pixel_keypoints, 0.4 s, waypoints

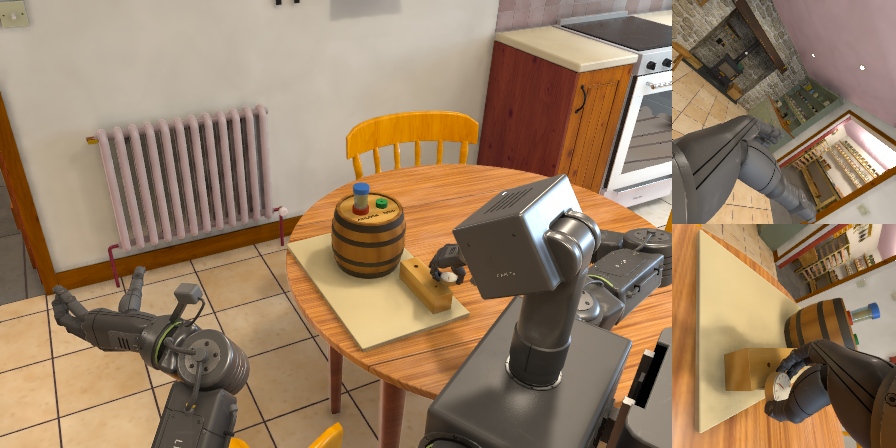R 267 129 1427, 17 61 77, -89 -24 39, 33, tips 13 15 105, 20 61 105, 5 61 106, -8 33 50, -18 33 45. L -302 77 772, -43 -57 70, 90 -25 35, 81, tips 13 10 103, 18 -89 104, 3 -89 105, -11 -90 102, -24 -88 86. Base. Camera 949, 0 -85 -53

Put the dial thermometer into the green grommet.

R610523491619571494604564490t501515497i499492499m500492498r500501498l500501499 L281687500305571500224604500 B500500500
